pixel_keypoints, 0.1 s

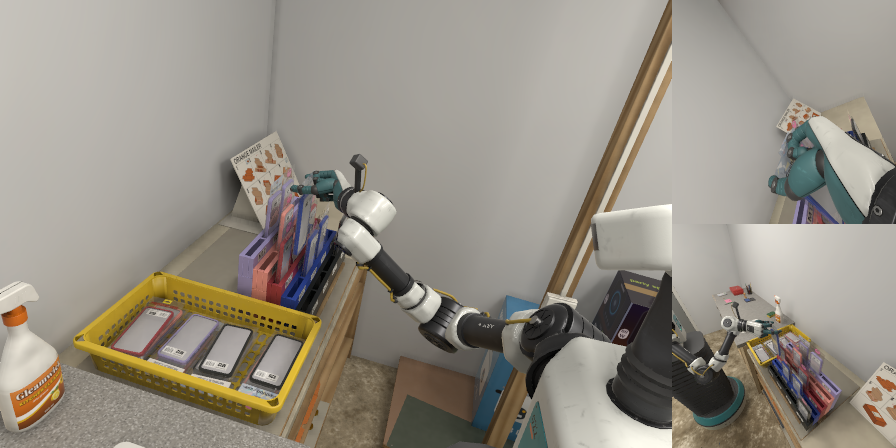R -80 -96 1040, -95 -4 31, 29 -49 82, 41, tips 14 17 125, 21 42 63, 4 104 126, -10 38 59, -21 38 54. Base. Camera 1650, 13 -88 -45

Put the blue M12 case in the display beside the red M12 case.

R511463513459467519466453507t499509500i500500500m501490501r500500500l501500500 B500500500
